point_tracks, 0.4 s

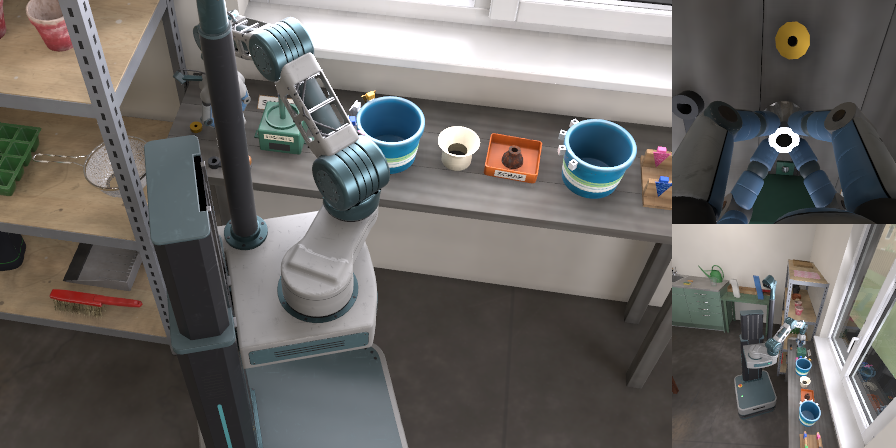R -257 -243 2038, 1 61 79, 76 -52 39, 19, tips 0 -19 157, 19 0 158, 0 20 157, -20 0 157. Base. Camera 1494, -1 -62 -79
0: (221.0, 83.1, 1.943)
1: (220.1, 124.5, 2.030)
2: (233.5, 116.8, 2.045)
3: (0.000, -0.019, 0.157)
4: (0.019, 0.000, 0.158)
5: (0.000, 0.020, 0.157)
6: (-0.020, 0.000, 0.157)
base: (0.000, 0.000, 0.000)

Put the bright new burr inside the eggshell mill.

0: (223.2, 56.2, 1.879)
1: (224.8, 98.5, 1.969)
2: (233.2, 93.9, 1.978)
3: (0.000, 0.014, 0.134)
4: (-0.028, 0.000, 0.117)
5: (0.000, -0.027, 0.118)
6: (0.025, 0.000, 0.119)
